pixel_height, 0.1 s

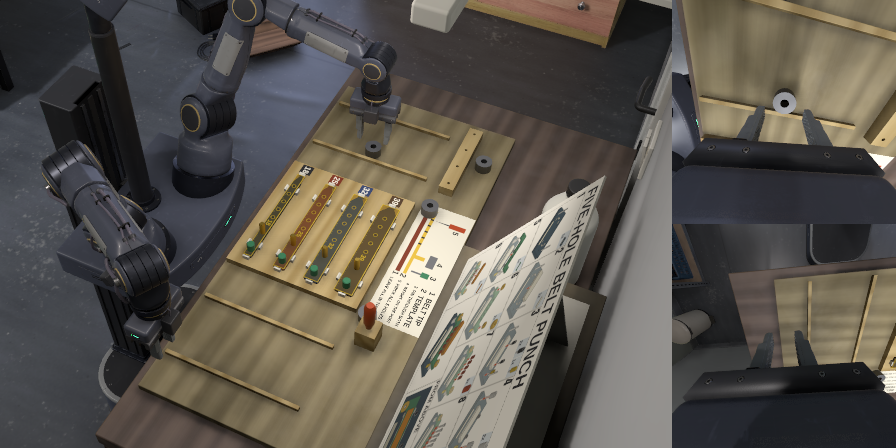R -304 1329 829, 0 100 0, 43 0 90, 30. L 99 1440 1484, -1 100 -1, 95 0 -32, 54. Base. Camera 1524, 0 77 64, 100 -1 0

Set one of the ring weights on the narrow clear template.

R161343196 L373137074500503499500 B500500500
